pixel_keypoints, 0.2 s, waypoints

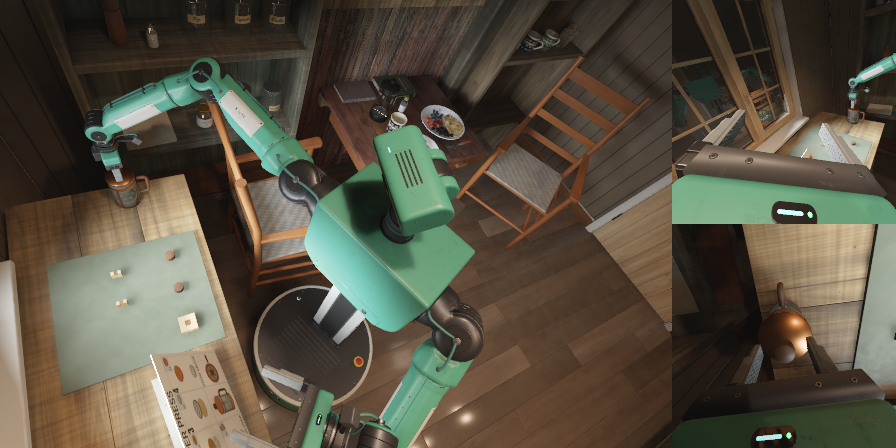R -740 -183 1273, -25 49 84, 45 82 -35, 65. L -133 293 622, -93 -37 5, 24 -48 84, 110. Base. Camera 1311, 24 -51 -83

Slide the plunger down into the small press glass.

R272381497 L486806500434716500401820500 B500500500
